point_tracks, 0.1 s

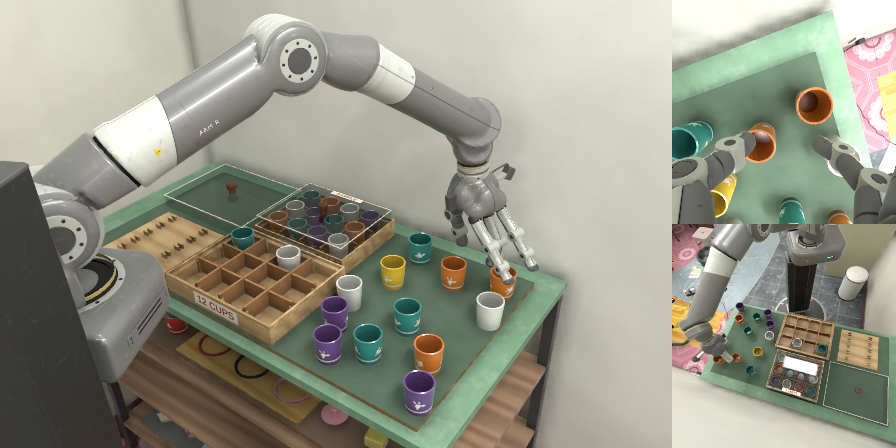R 286 47 1261, 15 81 56, 49 43 -76, 65, tips 0 -45 176, 30 125 157, 0 43 178, -30 125 157. Base. Camera 835, -5 -85 -52
0: (473.4, 196.9, 1.194)
1: (461.7, 237.0, 1.293)
2: (489.4, 255.9, 1.229)
3: (0.000, -0.045, 0.176)
4: (0.030, 0.125, 0.157)
5: (0.000, 0.043, 0.178)
6: (-0.030, 0.125, 0.157)
base: (0.000, 0.000, 0.000)

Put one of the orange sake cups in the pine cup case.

0: (497.4, 204.5, 1.184)
1: (482.7, 244.0, 1.284)
2: (514.2, 262.8, 1.222)
4: (0.030, 0.125, 0.156)
5: (0.000, 0.043, 0.179)
